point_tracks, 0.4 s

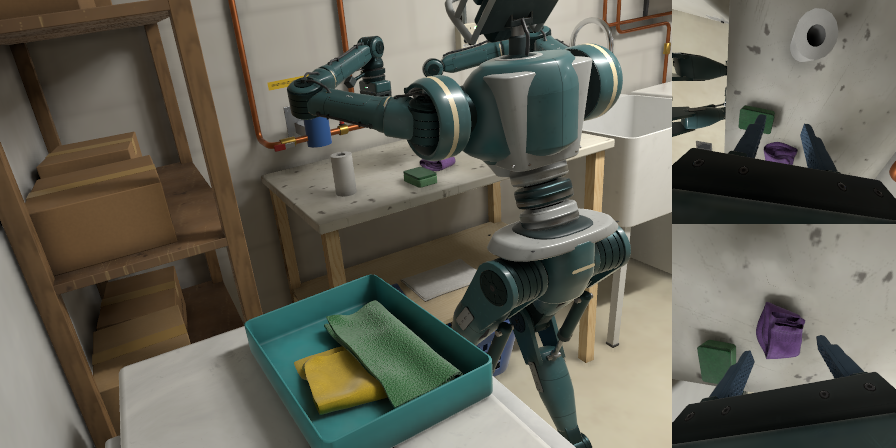R 321 -279 1659, 12 94 33, 69 -32 65, 88. L 124 -295 1517, 14 91 38, -38 -31 87, 49. Base. Camera 1390, -14 -92 -38
0: (433.5, 97.2, 1.619)
1: (426.0, 139.1, 1.624)
2: (445.1, 132.0, 1.694)
10: (372.9, 79.8, 1.471)
11: (372.3, 120.1, 1.547)
12: (383.0, 123.4, 1.486)
base: (0.000, 0.000, 0.000)

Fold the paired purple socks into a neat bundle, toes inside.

0: (435.3, 96.2, 1.605)
1: (423.2, 138.5, 1.623)
2: (451.4, 130.7, 1.673)
10: (373.0, 79.8, 1.471)
11: (372.4, 120.1, 1.547)
12: (383.1, 123.4, 1.486)
